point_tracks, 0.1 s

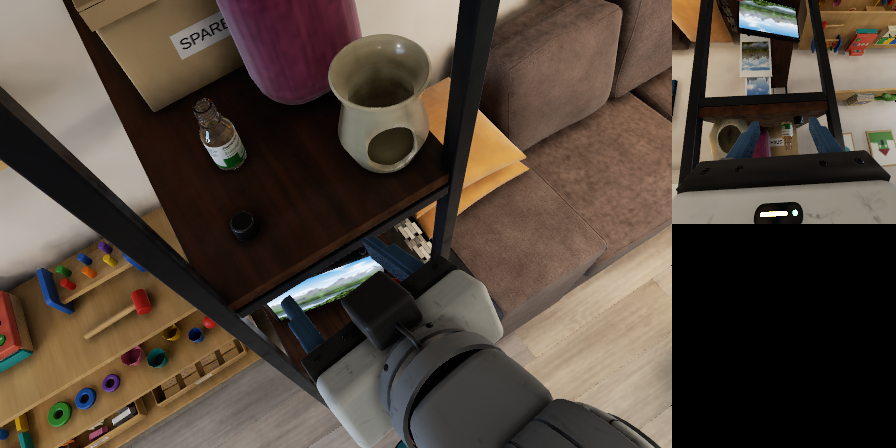R 1 45 376, -42 -31 85, -80 58 -18, 70. Camera 2023, -13 -45 -88
0: (425.2, 368.4, 0.274)
1: (381.7, 247.2, 0.384)
2: (290.1, 316.2, 0.368)

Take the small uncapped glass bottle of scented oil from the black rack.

0: (426.3, 361.6, 0.256)
1: (380.4, 236.7, 0.367)
2: (284.2, 308.6, 0.351)
